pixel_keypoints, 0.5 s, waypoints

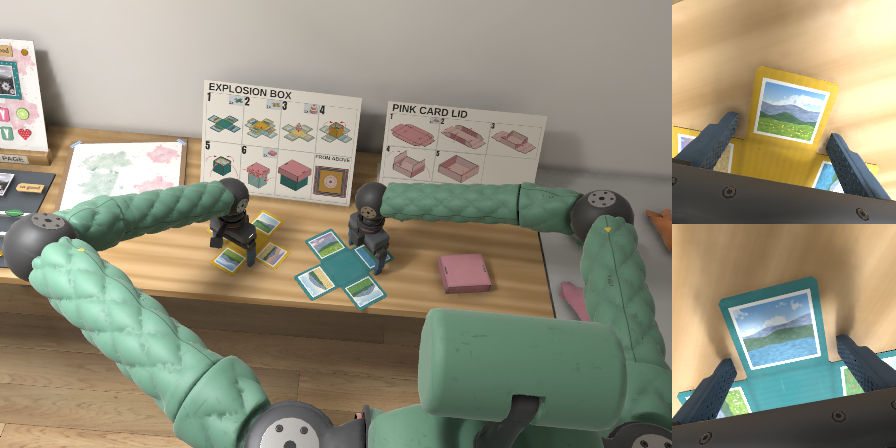R 76 81 1665, -6 65 75, 55 65 -52, 104. L -259 72 1645, -6 65 75, -84 -45 32, 92. Base. Camera 1314, 6 -66 -75

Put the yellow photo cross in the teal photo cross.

R533501500517525497539567504 L396496502385530499413554503 B500500500
